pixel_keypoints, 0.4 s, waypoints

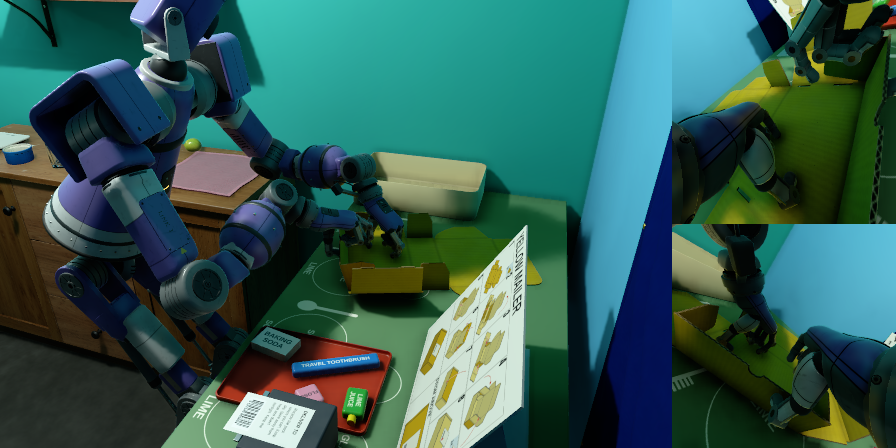R 41 59 1246, 36 80 47, 93 -37 -8, 37, tips 17 11 112, 15 83 114, 6 43 74, -10 40 66. L 114 74 1345, -5 91 40, -75 -30 59, 39, tips 16 -8 109, 15 -80 110, 6 -44 74, -10 -40 66. Base. Camera 1461, -2 -88 -47

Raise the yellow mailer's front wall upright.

R516468495505541495540530503t500482512i500521511m500500499r500500499 L547481504532541505554554501t503504501i500500500m500500500r500500500
